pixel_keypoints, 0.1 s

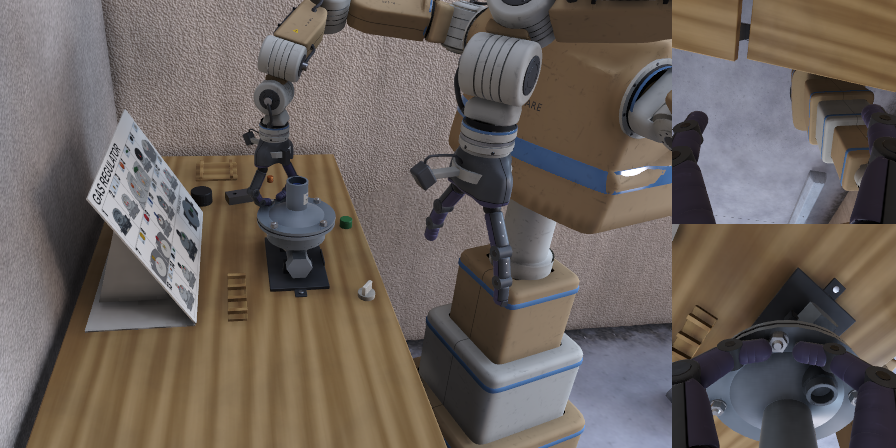R -130 -43 1260, -5 87 50, 69 -33 64, 15, tips 0 -18 131, 0 14 130. L 157 44 734, -5 87 50, -40 -47 78, 126, tips 0 75 146, 0 -74 147. Base. Camera 714, 5 -87 -49

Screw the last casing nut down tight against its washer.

R435390499429472500440465497t500503499i500501500 L643418501 B500500500
